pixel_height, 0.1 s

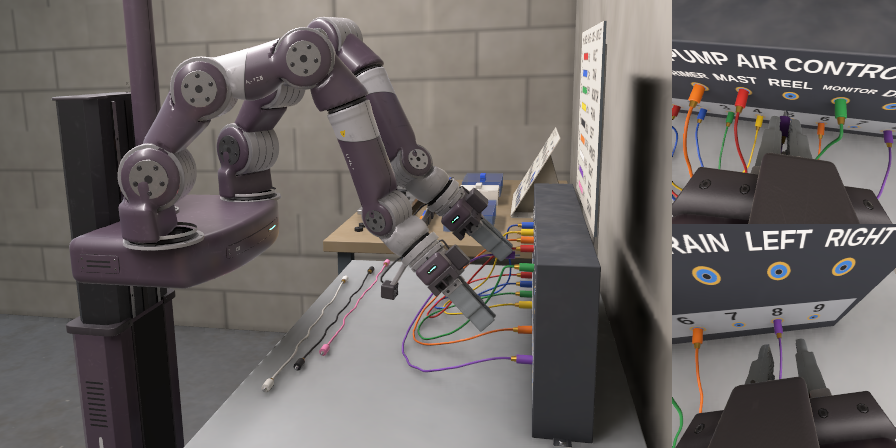R 216 387 1053, 64 70 -31, -26 -18 -95, 29. L 287 326 1238, 73 68 -7, -25 17 -95, 12. Base. Camera 510, -1 21 98, 100 3 0

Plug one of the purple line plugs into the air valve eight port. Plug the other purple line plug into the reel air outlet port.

R483317123 L509250181498502493488 B500500500
